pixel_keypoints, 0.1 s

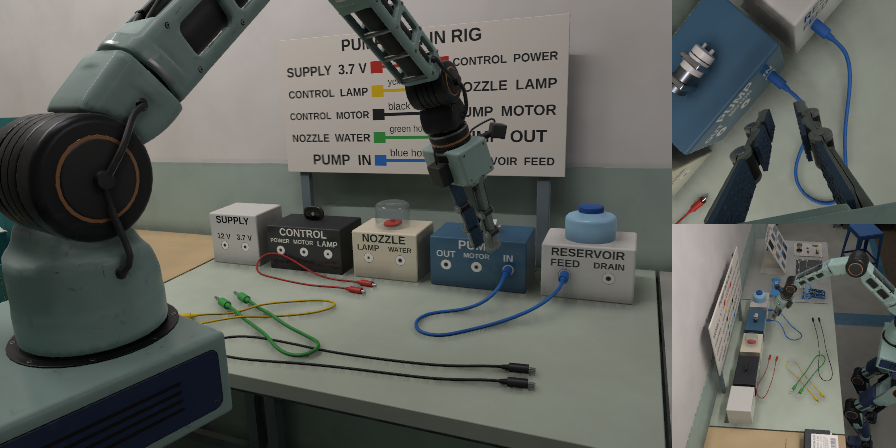R 253 22 1031, 37 84 39, 49 18 -85, 27. Base. Camera 416, -6 -97 -25

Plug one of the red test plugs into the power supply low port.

R595425538612512527623521524
